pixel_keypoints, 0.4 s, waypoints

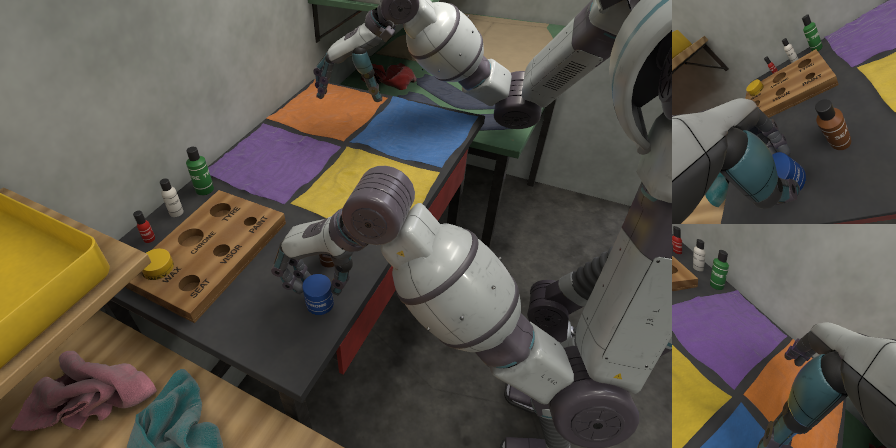R 31 -322 1201, 7 73 68, -95 -16 27, 119, tips 21 -14 152, 30 130 154, 6 130 155. L -31 101 856, 6 72 69, 95 17 -27, 40, tips 22 -26 153, 30 -83 154, 5 -89 154. Base. Camera 1560, -7 -73 -68

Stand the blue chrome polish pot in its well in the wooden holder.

R509233500 L473495480492574483467567478t500488498i500507498m500506498
